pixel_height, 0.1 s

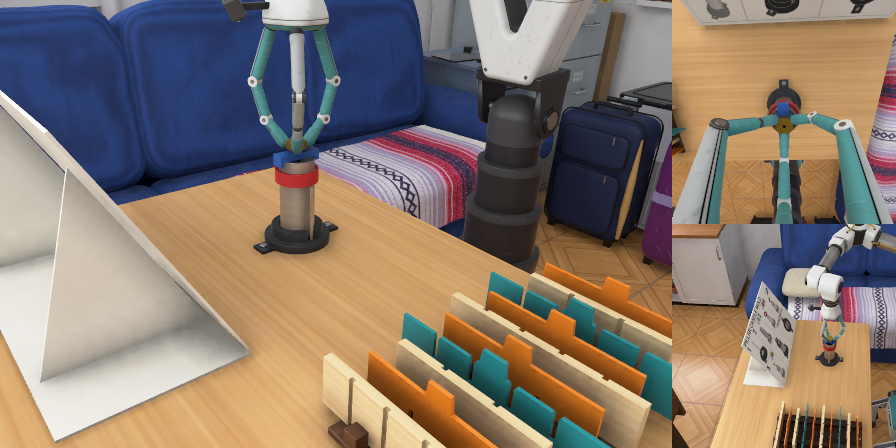R -47 247 744, 0 100 0, -12 0 99, 21, tips 0 -16 198, 14 9 199, -14 9 198. Camera 391, 1 44 90, 100 -2 0

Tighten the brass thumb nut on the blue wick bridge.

R297139145500552500505t500527489i466479482m533478483
